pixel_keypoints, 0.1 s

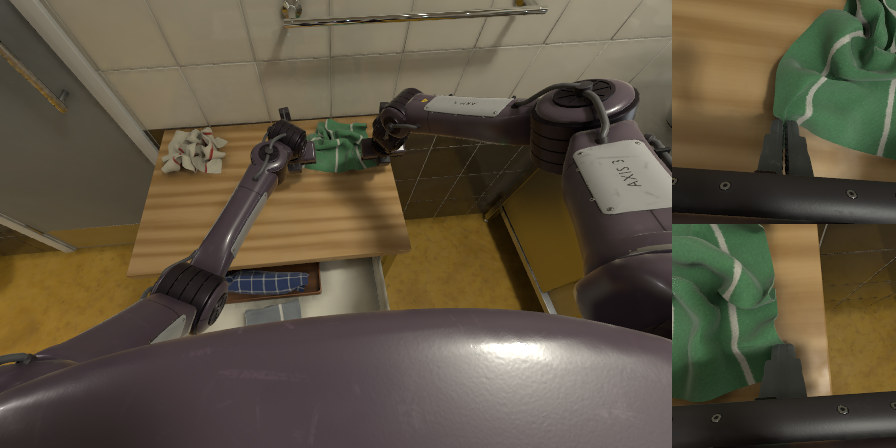R 120 -198 835, -2 4 100, 99 -11 2, 0. L -112 -173 804, -4 4 100, 99 -10 4, 2. Base. Camera 785, 0 -47 -88

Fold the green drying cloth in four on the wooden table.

R548379493534400493544398494 L456391500466409500456410500 B500500500
